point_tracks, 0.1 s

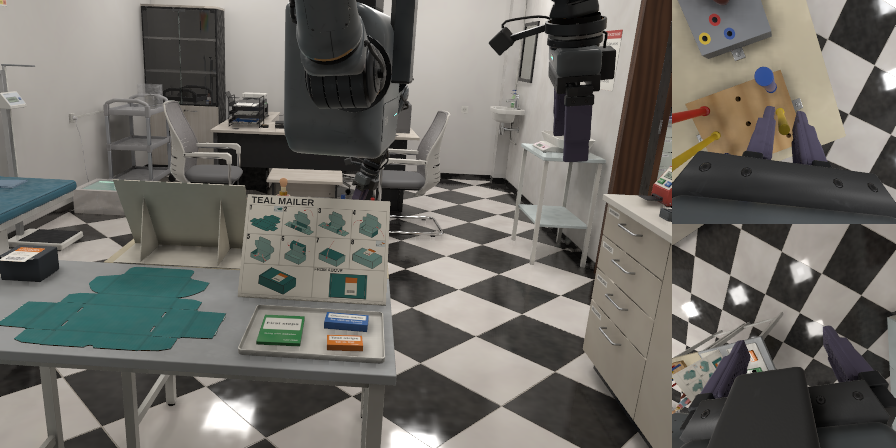R 310 -113 775, 13 89 43, -21 45 -87, 94. L 77 -78 2162, -32 84 44, 55 -22 81, 25. Base. Camera 681, 4 -96 -28
0: (573.3, 44.7, 0.723)
1: (563.1, 124.6, 0.825)
2: (575.4, 152.3, 0.725)
10: (367.0, 173.4, 2.109)
11: (358.9, 200.7, 2.180)
12: (352.7, 203.0, 2.144)
base: (0.000, 0.000, 0.000)

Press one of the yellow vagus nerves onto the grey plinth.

0: (573.3, 44.8, 0.724)
1: (563.1, 124.6, 0.825)
2: (575.4, 152.3, 0.726)
10: (367.1, 174.0, 2.110)
11: (357.3, 201.9, 2.171)
12: (354.5, 202.9, 2.155)
